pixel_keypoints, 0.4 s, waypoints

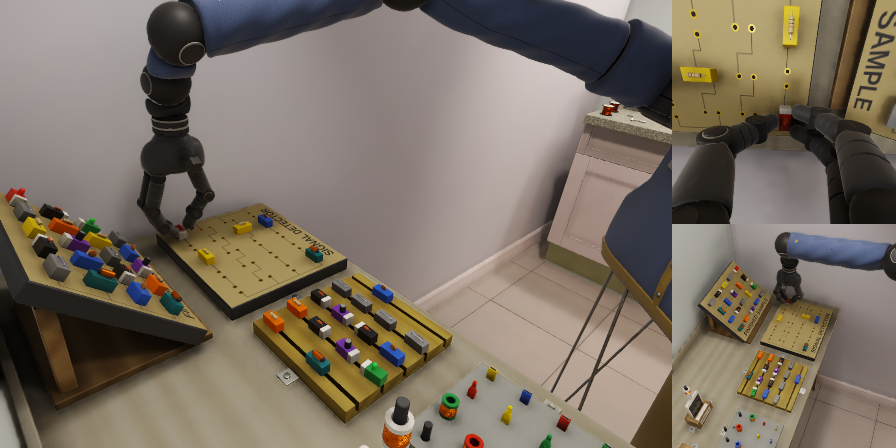R -301 -3 863, -8 88 47, -75 26 -61, 14, tips 0 -18 175, 15 19 177, -15 19 178. Base. Camera 1261, 7 -88 -47

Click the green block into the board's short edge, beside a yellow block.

R340391477355478480335485475t500497501i500502501m500501500 B500500500
